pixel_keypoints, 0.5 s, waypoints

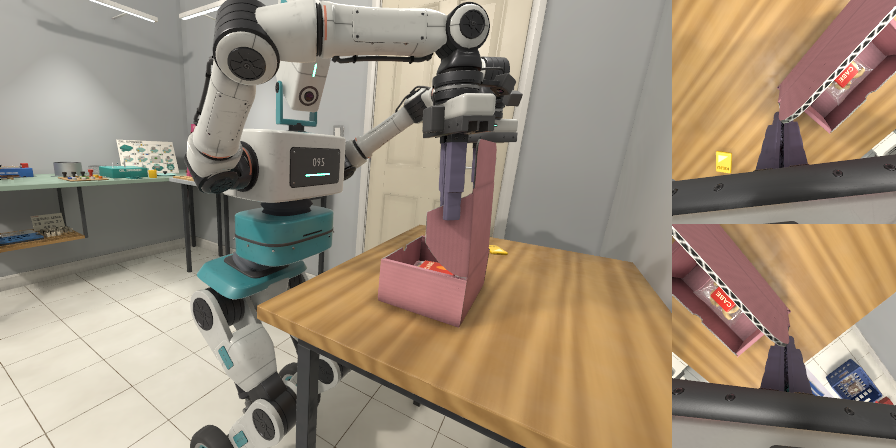R 181 -19 501, 1 98 19, 13 19 -97, 2. L 324 -61 707, 1 98 19, -97 6 -25, 2. Base. Camera 1090, 5 -97 -24

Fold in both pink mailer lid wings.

R608366537607477527607480538 L637377497633459492637459497 B500500500
